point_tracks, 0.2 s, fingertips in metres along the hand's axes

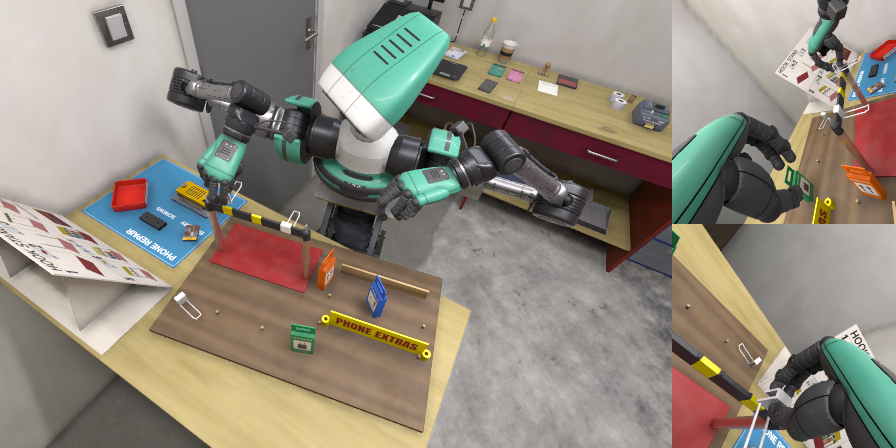R -253 -64 766, -32 59 74, -29 68 -67, 8, tips 15 35 124, 24 58 126, 7 58 125, -10 42 56, -22 42 51. L 112 -21 674, -40 64 65, 89 11 44, 24, tips 15 -27 125, 24 -66 126, 6 -66 125, -10 -40 66, -21 -39 60. Base. Camera 808, 8 -65 -75
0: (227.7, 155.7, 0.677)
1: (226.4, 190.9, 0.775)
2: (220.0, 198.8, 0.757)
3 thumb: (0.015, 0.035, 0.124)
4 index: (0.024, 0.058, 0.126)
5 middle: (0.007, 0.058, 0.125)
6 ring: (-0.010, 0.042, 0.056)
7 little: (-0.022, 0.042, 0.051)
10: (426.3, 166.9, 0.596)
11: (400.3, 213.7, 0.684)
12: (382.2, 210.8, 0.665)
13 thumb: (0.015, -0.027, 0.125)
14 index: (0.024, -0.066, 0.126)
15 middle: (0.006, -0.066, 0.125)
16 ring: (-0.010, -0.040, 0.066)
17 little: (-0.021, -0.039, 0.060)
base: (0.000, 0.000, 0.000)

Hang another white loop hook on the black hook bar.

0: (228.2, 156.1, 0.679)
1: (225.5, 192.2, 0.774)
2: (220.9, 197.8, 0.761)
3 thumb: (0.016, 0.047, 0.120)
4 index: (0.023, 0.051, 0.123)
5 middle: (0.006, 0.053, 0.123)
7 little: (-0.021, 0.041, 0.052)
10: (426.2, 166.9, 0.596)
11: (400.2, 213.7, 0.684)
12: (382.1, 210.8, 0.665)
14 index: (0.024, -0.067, 0.126)
16 ring: (-0.010, -0.040, 0.065)
17 little: (-0.021, -0.040, 0.059)
